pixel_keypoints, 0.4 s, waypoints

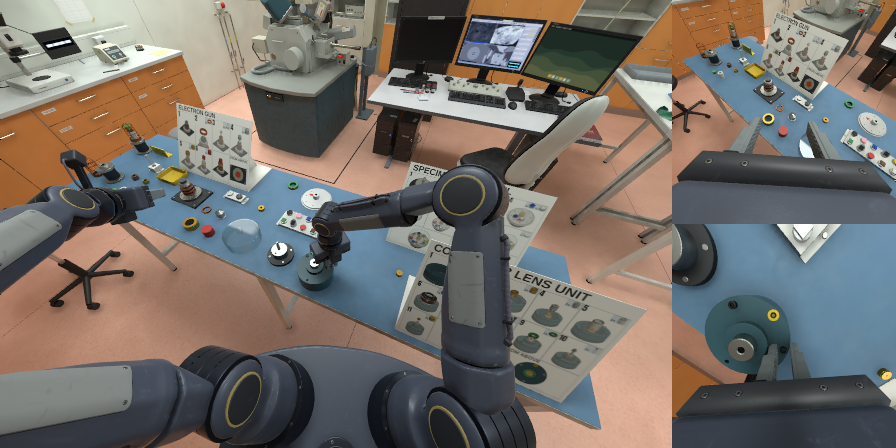R -16 129 751, 1 63 78, 90 -34 27, 17. L -474 -70 572, -20 -25 95, 97 -19 16, 66. Base. Camera 728, 0 -64 -77

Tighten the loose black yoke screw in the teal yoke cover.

R493526501491559504496556497 L273468500327452500289461500 B500500500
